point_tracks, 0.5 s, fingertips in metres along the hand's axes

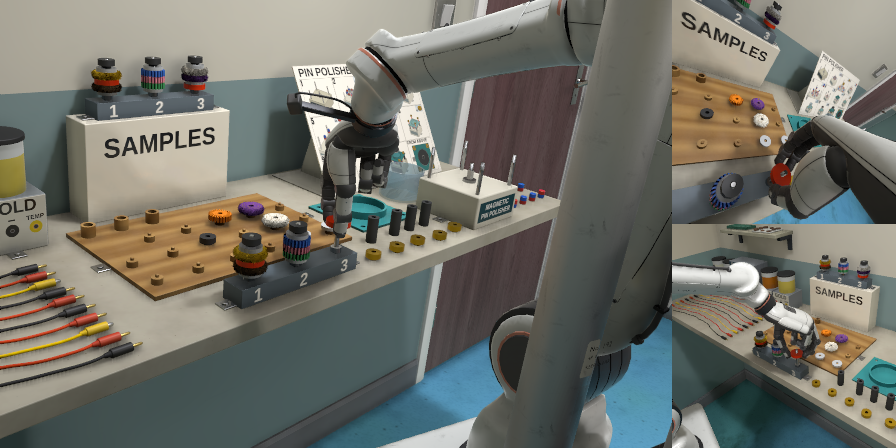R 4 -9 1081, -10 93 36, -10 -37 92, 31, tips 21 40 177, 34 92 177, 9 93 178, -14 61 79, -31 60 72. Base. Camera 463, 10 -93 -36
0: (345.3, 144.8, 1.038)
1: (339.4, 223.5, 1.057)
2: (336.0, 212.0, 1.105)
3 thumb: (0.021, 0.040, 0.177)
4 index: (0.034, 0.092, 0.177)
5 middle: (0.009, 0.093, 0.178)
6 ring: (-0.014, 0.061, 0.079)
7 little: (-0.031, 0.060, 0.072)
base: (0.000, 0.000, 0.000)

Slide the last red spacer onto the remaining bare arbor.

0: (344.3, 153.2, 1.043)
1: (338.1, 229.6, 1.069)
2: (335.7, 221.2, 1.103)
3 thumb: (0.024, 0.062, 0.170)
4 index: (0.032, 0.082, 0.175)
5 middle: (0.008, 0.082, 0.174)
6 ring: (-0.014, 0.061, 0.080)
7 little: (-0.030, 0.059, 0.072)
